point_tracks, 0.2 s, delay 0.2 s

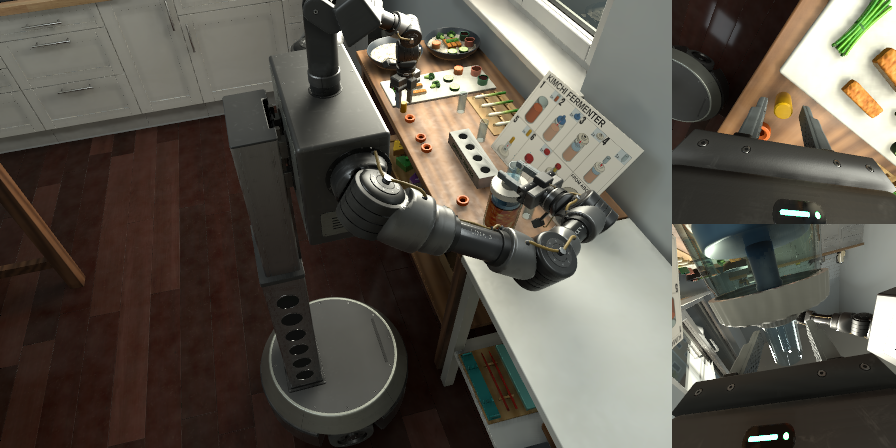R 472 -145 1293, -55 -60 58, -83 44 -34, 60. L 257 -463 1821, 5 67 74, 79 -48 38, 45. Base. Camera 1099, -5 -67 -74
0: (546.6, 194.2, 1.223)
1: (521.0, 163.2, 1.307)
2: (499.9, 175.2, 1.280)
10: (404.6, 72.3, 1.732)
11: (409.1, 97.6, 1.833)
12: (396.4, 104.2, 1.808)
base: (0.000, 0.000, 0.000)

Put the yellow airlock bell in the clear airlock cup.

0: (546.5, 194.6, 1.223)
1: (520.9, 163.6, 1.307)
2: (499.8, 175.5, 1.280)
10: (404.6, 72.3, 1.732)
11: (406.2, 99.1, 1.828)
12: (399.4, 102.7, 1.814)
